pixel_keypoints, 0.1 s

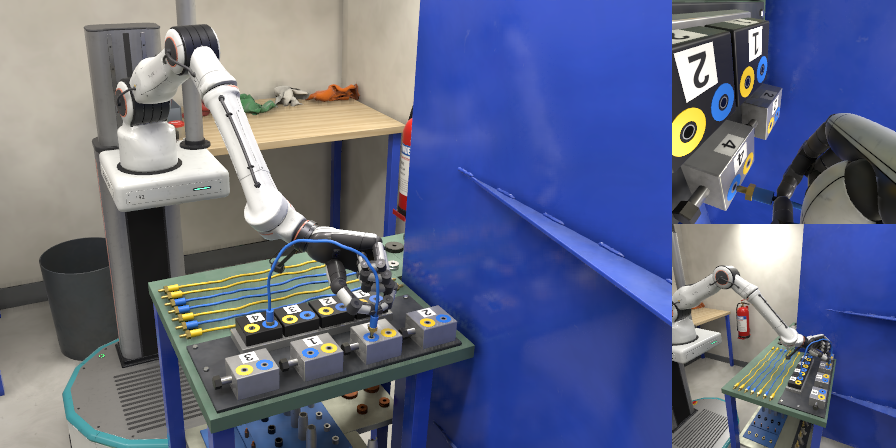R 81 167 1277, 37 76 -54, 90 -16 40, 0, tips 24 54 155, 27 73 157, 10 64 89, -14 61 79, -31 60 72. Base. Camera 787, 2 -91 -41

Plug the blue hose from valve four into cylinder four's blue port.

R517556501535634500547629502t504526484i506475481m500500500r500500500l501499500 B500500500
